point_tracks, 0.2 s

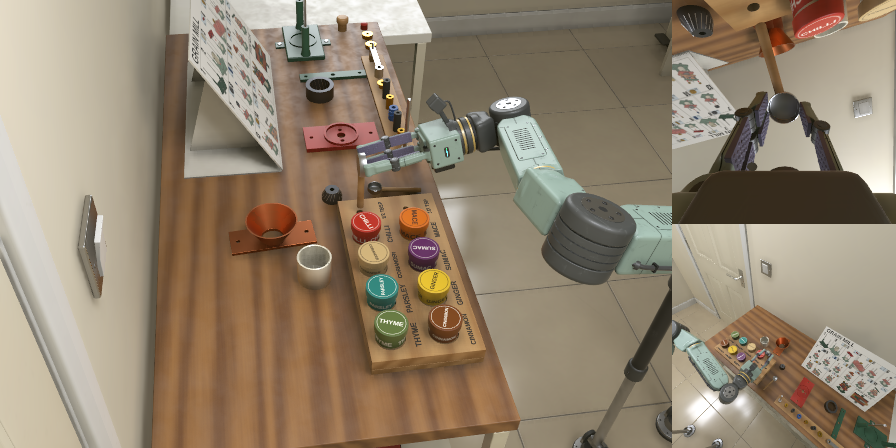R 61 -105 1285, -96 28 -1, 14 47 -87, 40. Base. Camera 1817, 1 -72 -70
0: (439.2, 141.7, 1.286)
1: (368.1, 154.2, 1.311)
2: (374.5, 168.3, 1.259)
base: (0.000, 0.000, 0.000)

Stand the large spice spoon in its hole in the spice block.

0: (439.4, 143.9, 1.290)
1: (368.9, 157.1, 1.312)
2: (374.4, 169.2, 1.267)
